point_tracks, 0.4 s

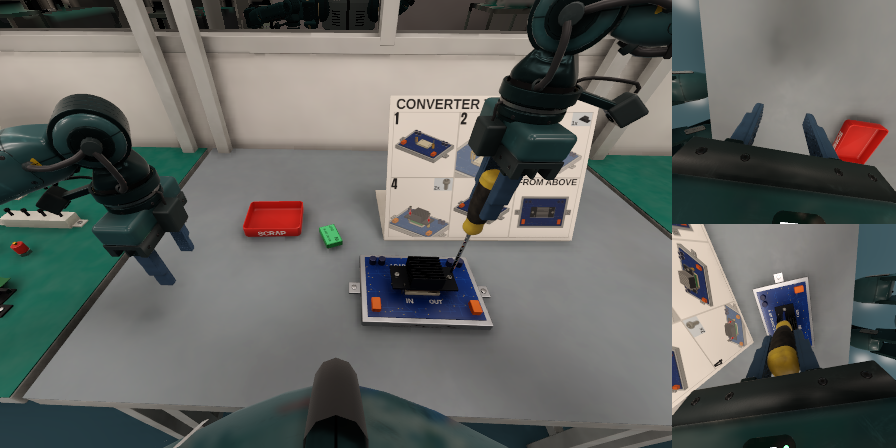R 205 -30 374, 0 73 68, -1 68 -73, 29. L -250 57 425, 1 73 68, 4 -68 73, 56. Base. Head 0 43. Camera 1249, 0 -73 -68
0: (525.7, 113.3, 0.293)
1: (477.3, 190.8, 0.392)
2: (491.2, 212.9, 0.356)
10: (135.6, 198.4, 0.342)
11: (185.5, 241.4, 0.452)
12: (162.5, 279.7, 0.397)
base: (0.000, 0.000, 0.000)
head: (0.000, 0.750)

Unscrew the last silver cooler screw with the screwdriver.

0: (523.2, 122.4, 0.298)
1: (482.3, 202.9, 0.387)
2: (482.6, 211.5, 0.373)
10: (135.6, 198.2, 0.342)
11: (185.5, 241.2, 0.452)
12: (162.5, 279.5, 0.397)
